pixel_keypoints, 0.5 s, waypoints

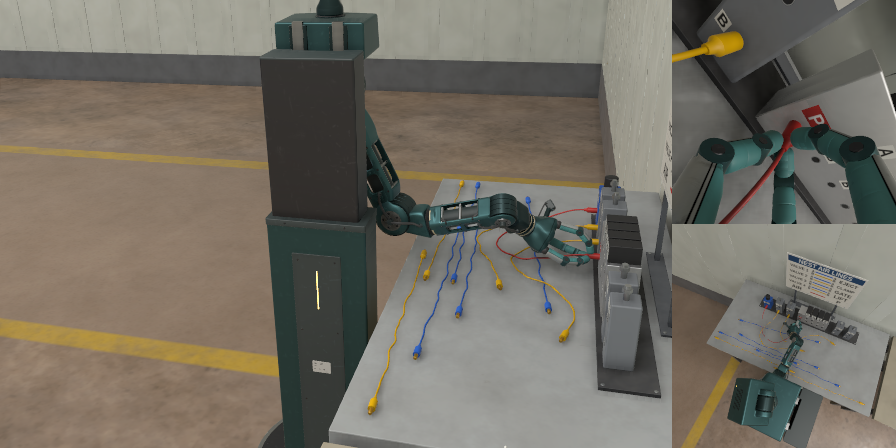R 601 75 1810, 89 45 -8, -7 -5 -100, 6, tips 0 -10 152, 14 8 151, -7 4 151. Base. Camera 874, -4 -91 -40

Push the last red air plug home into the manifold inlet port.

R700510501744544502746544498t500520488i475486483m523487482 B500500500
